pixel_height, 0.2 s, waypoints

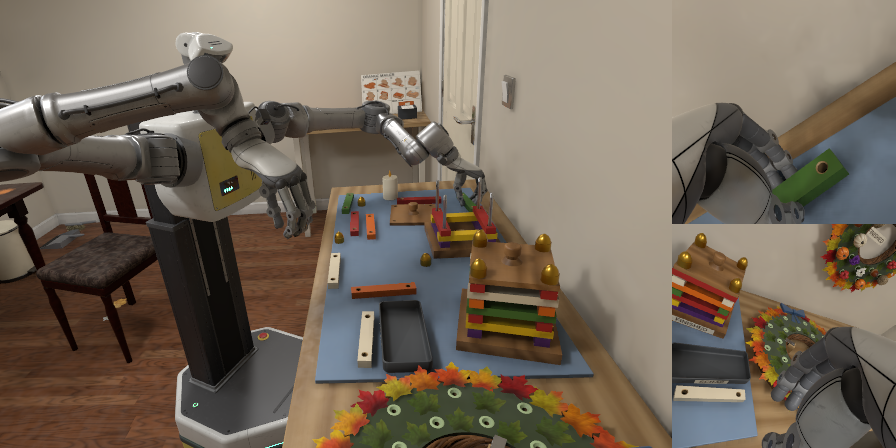R -105 298 668, 0 100 0, 78 0 -62, 30, tips 15 27 134, 25 73 135, 7 74 135, -11 74 132. L 369 527 1240, 0 100 0, -100 0 -1, 19, tips 16 -33 134, 25 -68 135, 6 -68 135, -12 -67 132. Base. Camera 558, -3 42 91, 100 8 0

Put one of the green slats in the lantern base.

R288222260500500500499t500500500i500499500 L468192059500505500485t502479492i498512496m500505498r500505498 B500500500
